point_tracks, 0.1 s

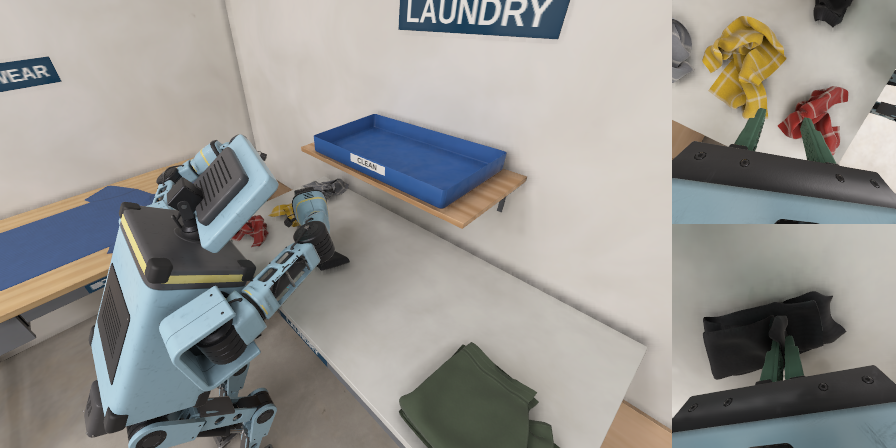R -82 81 1292, 14 85 50, -60 -33 73, 5. L -320 -147 1407, 34 85 40, -54 52 -66, 50. Base. Camera 860, -6 -80 -59
0: (308.9, 217.4, 1.231)
1: (316.0, 244.9, 1.282)
2: (312.5, 242.5, 1.301)
10: (248.1, 163.0, 1.360)
11: (254.9, 192.6, 1.384)
12: (266.1, 185.2, 1.430)
base: (0.000, 0.000, 0.000)

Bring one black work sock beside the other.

0: (308.5, 217.4, 1.231)
1: (316.2, 245.1, 1.281)
2: (310.8, 241.3, 1.308)
